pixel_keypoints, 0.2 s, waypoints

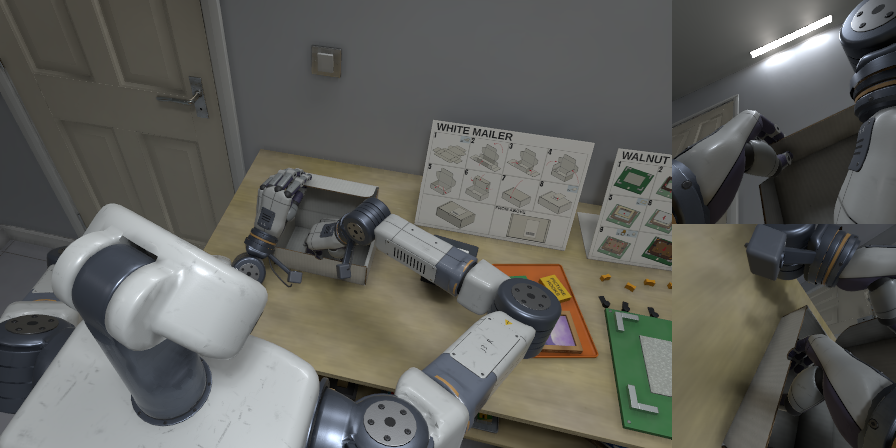R -15 79 1131, 14 48 86, -94 -22 27, 44, tips 15 17 124, 21 77 125, 4 76 126, -12 77 122, -28 78 109. L -66 -91 1048, 53 -64 57, 0 66 75, 0, tips 15 -42 123, 20 -56 125, 3 -54 125, -13 -53 123, -27 -51 110. Base. Camera 894, 2 -69 -72

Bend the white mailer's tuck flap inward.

R484519513508561509479550512t500500500i500507500m500500500r500500500l500500500 L437495520469450522469437518t500490496i500509496m501507497r501505498l500500500 B500500500
